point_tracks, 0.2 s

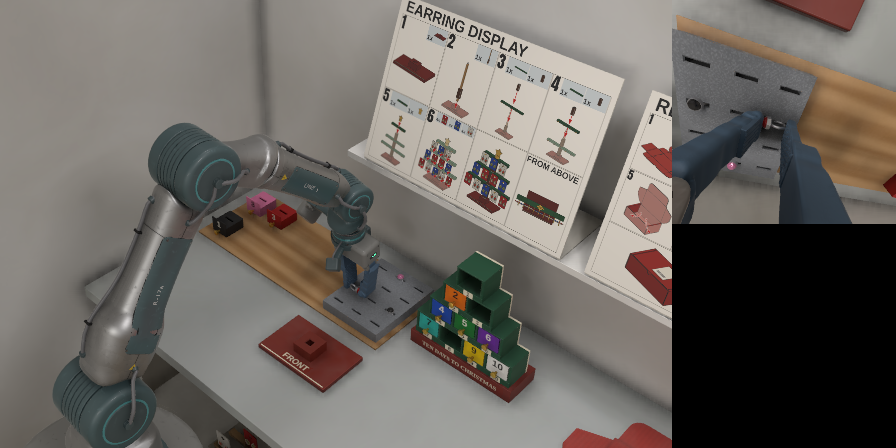R 33 114 1844, 6 67 74, -73 -47 48, 27. Base. Camera 1277, 0 -78 -62
0: (348.7, 240.9, 1.755)
1: (360.4, 286.0, 1.833)
2: (342.8, 274.1, 1.856)
base: (0.000, 0.000, 0.000)

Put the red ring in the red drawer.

0: (345.3, 232.0, 1.740)
1: (356.4, 277.3, 1.819)
2: (340.5, 266.6, 1.840)
